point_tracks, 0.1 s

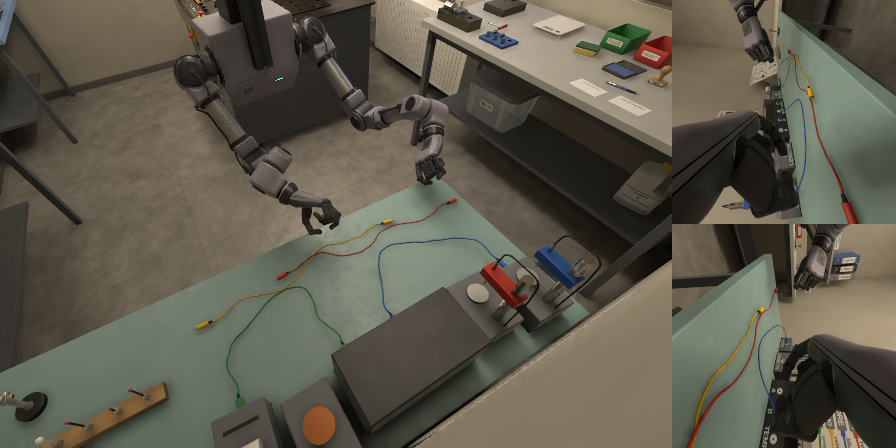R -25 24 902, 35 93 2, 93 -35 2, 11, tips 15 28 109, 22 64 109, 5 43 74, -11 40 66, -27 38 59. L 313 -130 1004, 46 88 9, 75 -44 50, 10, tips 16 -29 109, 22 -64 110, 5 -43 74, -11 -40 66, -27 -38 59. Base. Camera 815, -5 -62 -78
0: (310.7, 191.3, 0.899)
1: (320.9, 233.6, 0.901)
2: (331.2, 229.7, 0.902)
3: (0.015, 0.028, 0.109)
4: (0.022, 0.064, 0.109)
5: (0.005, 0.043, 0.074)
6: (-0.011, 0.040, 0.066)
7: (-0.027, 0.038, 0.059)
10: (419.0, 146.3, 0.993)
11: (438.6, 179.5, 1.012)
12: (433.0, 183.1, 0.997)
13: (0.016, -0.029, 0.109)
14: (0.022, -0.064, 0.110)
15: (0.005, -0.043, 0.074)
16: (-0.011, -0.040, 0.066)
17: (-0.027, -0.038, 0.059)
base: (0.000, 0.000, 0.000)

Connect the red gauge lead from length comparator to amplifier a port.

0: (304.5, 198.1, 0.888)
1: (306.9, 242.1, 0.889)
2: (317.8, 240.1, 0.886)
3: (0.015, 0.028, 0.108)
4: (0.023, 0.064, 0.110)
6: (-0.012, 0.040, 0.066)
10: (418.4, 150.4, 0.986)
11: (442.0, 179.8, 1.013)
12: (438.2, 184.4, 0.995)
